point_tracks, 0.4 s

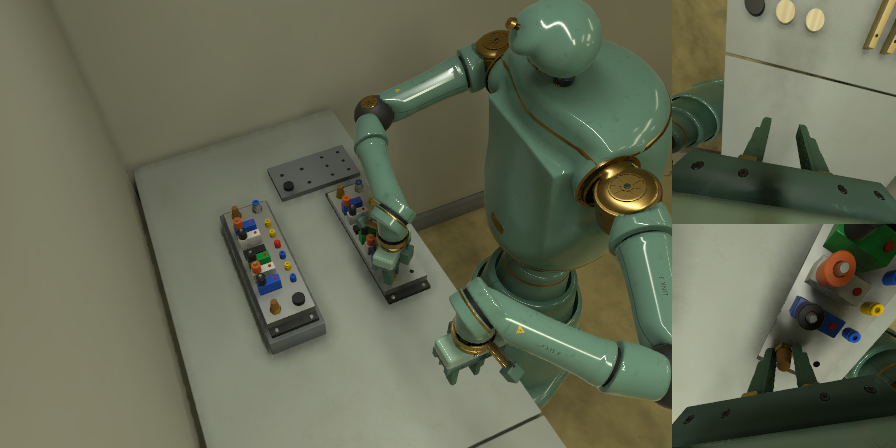R 129 118 1313, 5 66 75, 45 -69 57, 24. L 225 262 1001, 5 66 75, -92 33 -22, 36. Camera 1920, -5 -66 -75
0: (391.4, 240.9, 1.223)
1: (386.6, 280.7, 1.301)
2: (394.0, 266.8, 1.325)
10: (470.6, 336.8, 0.911)
11: (448.2, 377.2, 0.995)
12: (475.7, 365.1, 1.007)

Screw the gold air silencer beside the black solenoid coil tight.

0: (391.2, 240.8, 1.224)
1: (385.7, 282.2, 1.298)
2: (394.5, 265.1, 1.329)
10: (470.4, 336.5, 0.911)
11: (448.0, 376.9, 0.995)
12: (475.5, 364.8, 1.007)
